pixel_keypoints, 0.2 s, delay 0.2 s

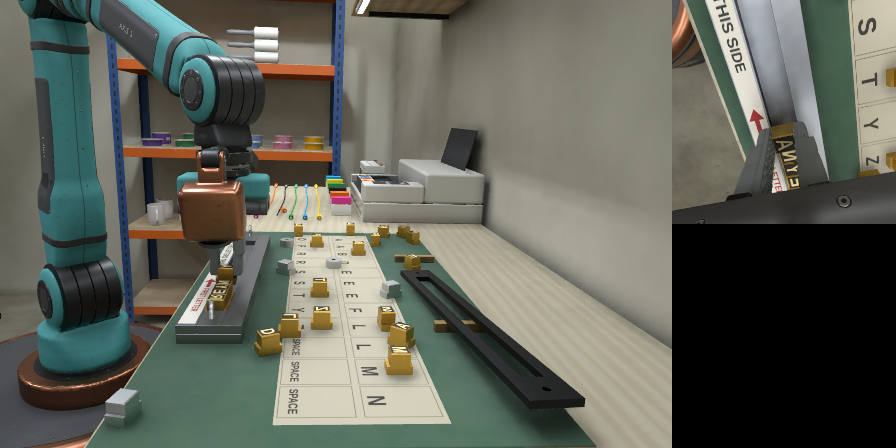R -146 55 655, -3 98 22, 100 1 6, 19. Camera 263, 3 -97 -22

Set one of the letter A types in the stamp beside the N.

R389442500383575500398575499
